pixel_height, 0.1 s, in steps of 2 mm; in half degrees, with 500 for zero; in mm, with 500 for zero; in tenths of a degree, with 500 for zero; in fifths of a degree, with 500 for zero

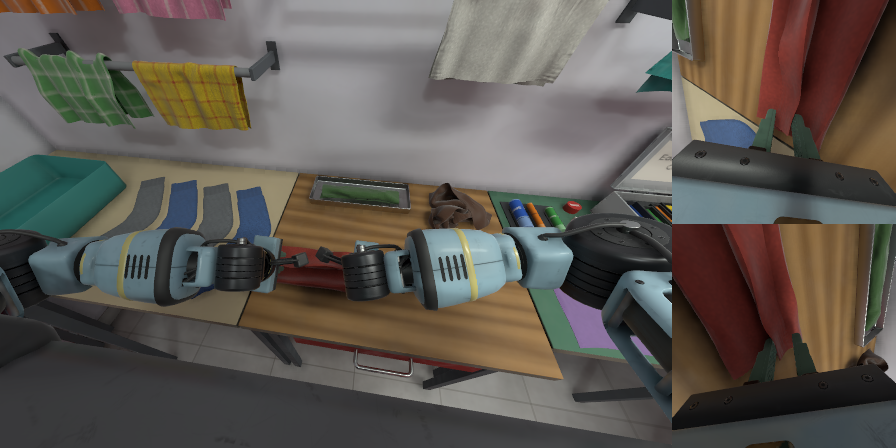R 68 501 285, 10 83 55, 13 -56 82, 24. L -142 502 298, 7 84 54, -12 55 -83, 24. Base. Head 8 50. Camera 1308, 0 77 64, 100 0 0

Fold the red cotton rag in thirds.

R363262405493500501508 L279258404493500501508 E500499
